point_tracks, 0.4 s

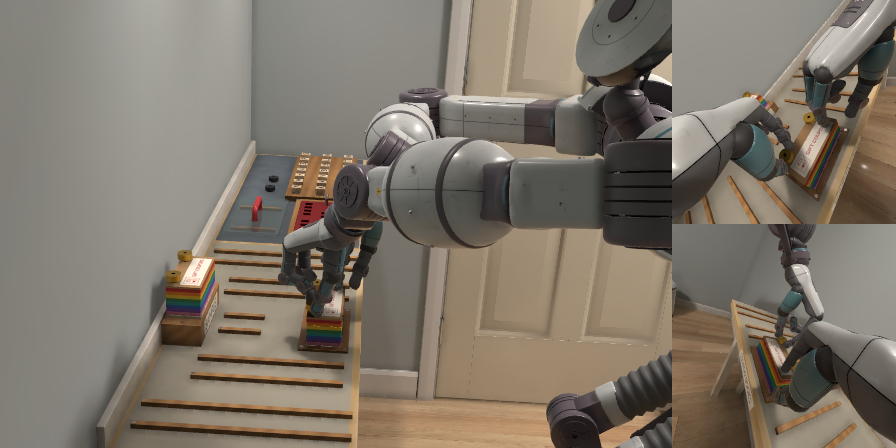R 19 98 1498, -18 98 10, -58 -2 -81, 16, tips 22 32 153, 23 84 155, 9 54 93. L -38 124 1389, -4 92 38, 79 26 -56, 2, tips 10 -42 153, 35 -73 155, 8 -55 97. Base. Camera 681, 4 -94 -35
0: (358.3, 211.8, 1.486)
1: (351.5, 278.0, 1.513)
2: (339.7, 278.6, 1.483)
3: (0.022, 0.032, 0.153)
4: (0.023, 0.084, 0.155)
5: (0.009, 0.054, 0.093)
10: (314.1, 231.2, 1.343)
11: (317.3, 300.7, 1.383)
12: (306.9, 296.6, 1.395)
13: (0.010, -0.042, 0.153)
14: (0.035, -0.073, 0.155)
15: (0.008, -0.055, 0.097)
base: (0.000, 0.000, 0.000)

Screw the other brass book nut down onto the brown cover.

0: (357.4, 214.6, 1.486)
1: (351.0, 280.5, 1.514)
2: (339.6, 281.4, 1.486)
4: (0.023, 0.081, 0.155)
10: (313.6, 231.9, 1.344)
11: (316.3, 301.2, 1.384)
12: (306.9, 297.4, 1.395)
13: (0.001, -0.042, 0.153)
14: (0.042, -0.073, 0.155)
15: (0.008, -0.056, 0.096)
